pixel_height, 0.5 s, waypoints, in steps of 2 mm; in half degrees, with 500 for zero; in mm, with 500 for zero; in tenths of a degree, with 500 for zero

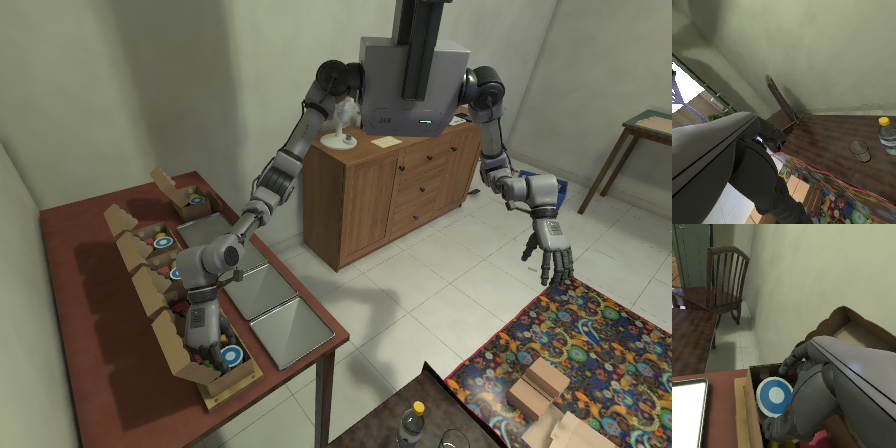R -217 716 453, 28 96 -4, -1 -4 -100, 39, tips 15 9 124, 24 83 126, 5 44 71, -11 40 64, -27 38 57. L 577 626 679, 1 98 -18, -3 18 98, 96, tips 15 12 123, 26 -105 124, 5 -106 125, -16 -106 122, -40 -102 103. Base. Camera 1583, 3 59 81, 100 -5 0

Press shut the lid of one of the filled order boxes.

R217308481496488514504t500496500i501504500m500500501r500500502l500500502 L535268478
